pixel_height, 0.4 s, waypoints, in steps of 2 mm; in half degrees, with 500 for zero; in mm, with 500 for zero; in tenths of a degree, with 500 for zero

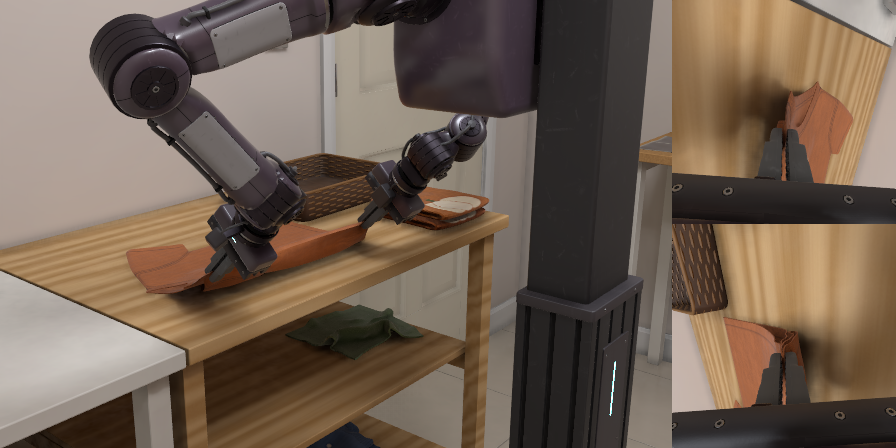R 56 467 1581, -53 71 47, 53 71 -47, 3. L -197 465 1290, -53 71 46, -54 -70 47, 4. Base. Camera 1341, 0 29 96, 100 1 0

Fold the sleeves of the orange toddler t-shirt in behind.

R371225433500500500497 L220278434500500500496 B500500500
